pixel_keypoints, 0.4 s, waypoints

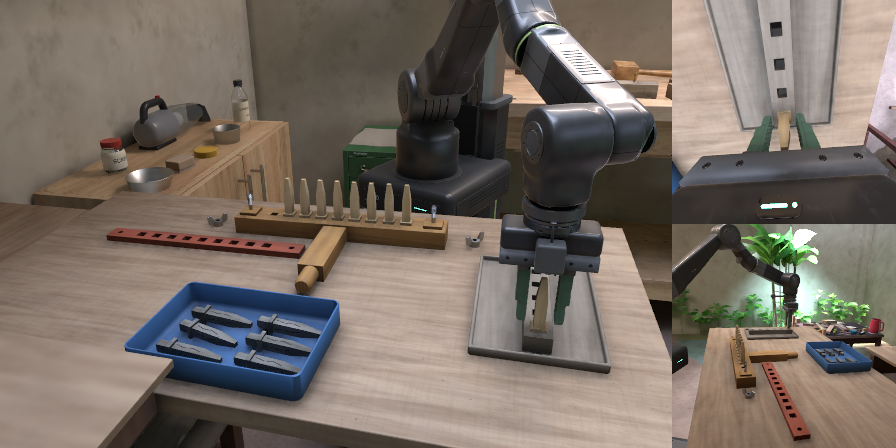R 259 110 726, 4 91 42, 96 8 -27, 34. Base. Camera 469, -4 -91 -41

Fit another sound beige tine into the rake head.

R713499500693626494710629506 B500500500
